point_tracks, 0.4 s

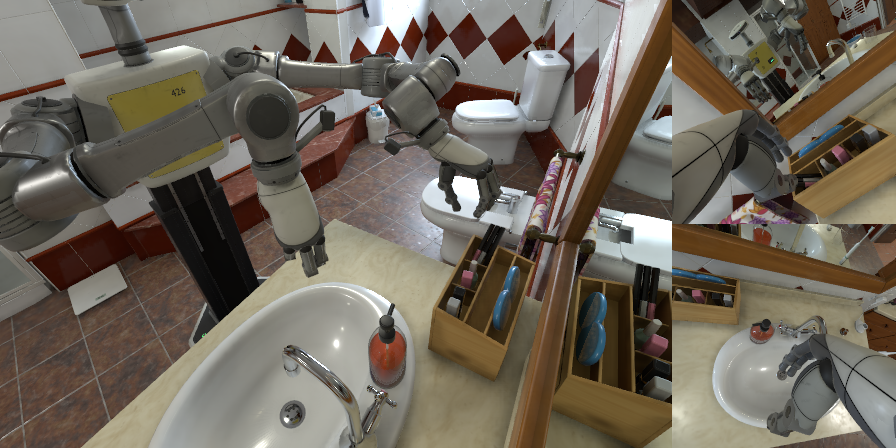R -54 27 566, -10 35 93, 36 88 -30, 65, tips 12 10 134, 26 91 136, 7 91 135, -11 43 71. L 262 -33 673, 26 80 54, -78 -16 60, 26, tips 15 -29 134, 25 -72 136, 7 -71 135, -12 -72 131. Camera 686, -11 -76 -64
0: (303.5, 211.4, 0.454)
1: (294.4, 216.8, 0.578)
2: (311.2, 262.2, 0.553)
3: (0.012, 0.010, 0.134)
4: (0.026, 0.091, 0.136)
5: (0.007, 0.091, 0.135)
6: (-0.011, 0.043, 0.071)
10: (463.5, 151.1, 0.607)
11: (454.9, 204.7, 0.687)
12: (478.6, 207.7, 0.659)
13: (0.015, -0.029, 0.134)
14: (0.025, -0.072, 0.136)
15: (0.007, -0.071, 0.135)
16: (-0.012, -0.072, 0.131)

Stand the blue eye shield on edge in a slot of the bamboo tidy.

done
